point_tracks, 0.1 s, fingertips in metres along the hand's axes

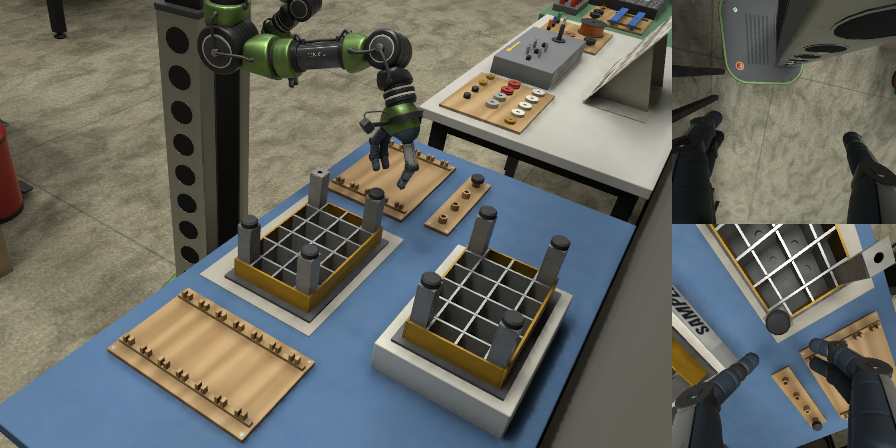R 111 -104 1246, -10 80 60, -50 -56 66, 55, tips 0 -36 146, 12 35 147, -12 35 146. L -186 -438 1805, -19 76 62, -88 -41 24, 126, tips 0 75 145, 12 -74 147, -12 -74 147. Base. Camera 822, 9 -80 -60
0: (400.2, 117.0, 1.175)
1: (401.2, 180.6, 1.222)
2: (380.1, 161.8, 1.271)
3 thumb: (0.000, -0.036, 0.146)
4 index: (0.012, 0.035, 0.147)
5 middle: (-0.012, 0.035, 0.146)
10: (275.8, 31.7, 1.731)
11: (249.0, 62.4, 1.822)
12: (292.3, 80.2, 1.788)
13 thumb: (0.000, 0.075, 0.145)
14 index: (0.012, -0.074, 0.147)
15 middle: (-0.012, -0.074, 0.147)
base: (0.000, 0.000, 0.000)

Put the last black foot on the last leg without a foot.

0: (424.6, 107.9, 1.216)
1: (426.2, 169.6, 1.264)
2: (401.8, 152.2, 1.311)
3 thumb: (0.000, -0.037, 0.146)
4 index: (0.012, 0.037, 0.146)
5 middle: (-0.012, 0.036, 0.147)
10: (275.9, 31.8, 1.731)
11: (249.1, 62.5, 1.822)
12: (292.5, 80.3, 1.788)
